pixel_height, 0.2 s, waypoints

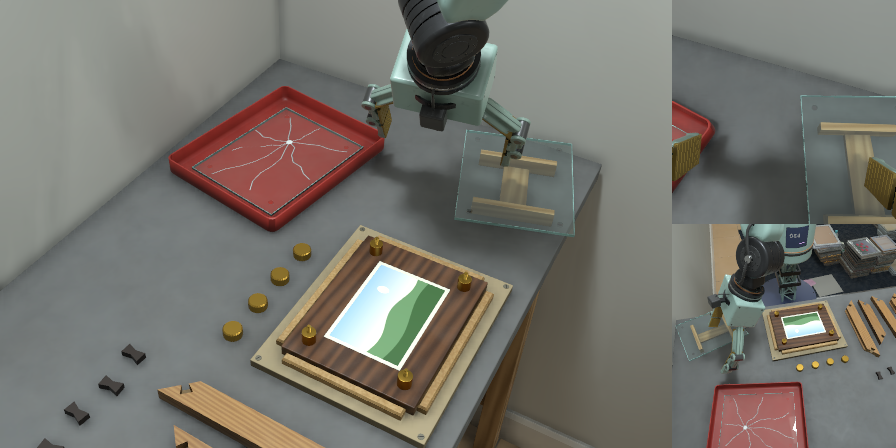R 182 735 988, 15 87 47, 94 1 -33, 176. Camera 808, 2 68 74, 100 -2 0

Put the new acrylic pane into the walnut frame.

R479147071499494498500
